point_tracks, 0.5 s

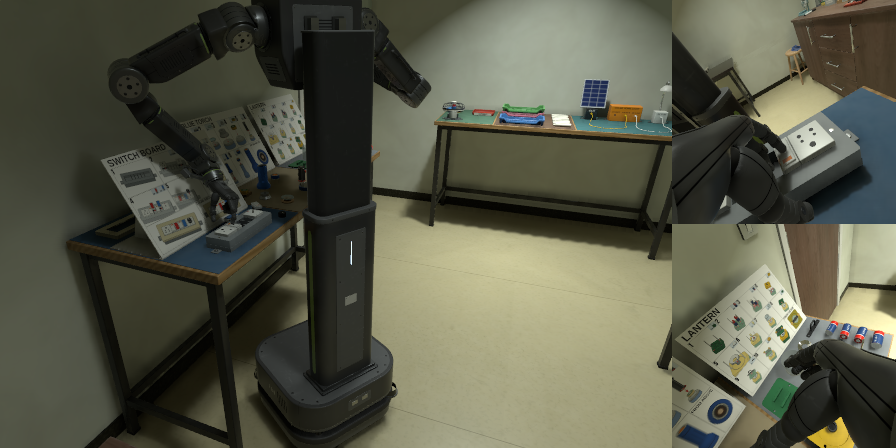R -49 -541 1833, -77 63 10, 7 -6 100, 81, tips 13 -10 103, 18 89 104, 3 90 105, -11 90 102, -24 88 86. L -335 -13 1309, -7 99 14, -92 -12 37, 38, tips 13 -4 104, 15 -75 105, 6 -36 62, -8 -34 55, -18 -33 50. Base. Camera 567, -1 -92 -40
0: (345.6, 74.1, 1.821)
1: (322.1, 90.3, 1.783)
2: (324.5, 95.9, 1.883)
3: (0.013, -0.010, 0.103)
4: (0.018, 0.089, 0.104)
5: (0.003, 0.090, 0.105)
6: (-0.011, 0.090, 0.102)
7: (-0.024, 0.088, 0.086)
10: (224.0, 178.1, 1.292)
11: (214.4, 217.4, 1.320)
12: (230.6, 219.7, 1.298)
13: (0.013, -0.004, 0.104)
14: (0.015, -0.075, 0.105)
15: (0.006, -0.036, 0.062)
16: (-0.008, -0.034, 0.055)
17: (-0.018, -0.033, 0.050)
base: (0.000, 0.000, 0.000)

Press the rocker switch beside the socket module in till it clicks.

0: (345.2, 73.8, 1.820)
1: (321.7, 90.1, 1.781)
2: (324.1, 95.6, 1.881)
10: (223.6, 175.7, 1.287)
11: (212.3, 214.6, 1.317)
12: (229.7, 217.8, 1.294)
13: (0.013, -0.001, 0.104)
14: (0.010, -0.077, 0.106)
